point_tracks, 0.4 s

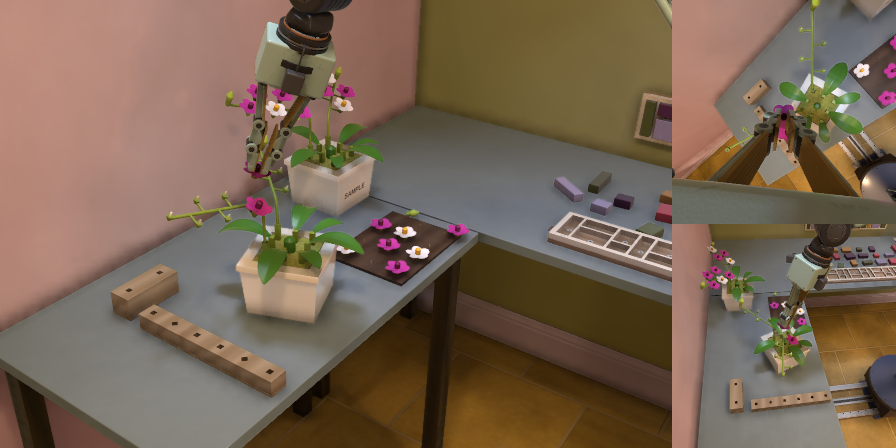R -137 -119 1442, -34 77 55, 94 23 25, 11. Camera 921, 1 -87 -49
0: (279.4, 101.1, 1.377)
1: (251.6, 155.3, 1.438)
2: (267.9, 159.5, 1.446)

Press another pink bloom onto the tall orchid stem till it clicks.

0: (261.4, 110.1, 1.355)
1: (232.7, 163.4, 1.417)
2: (243.4, 166.6, 1.424)
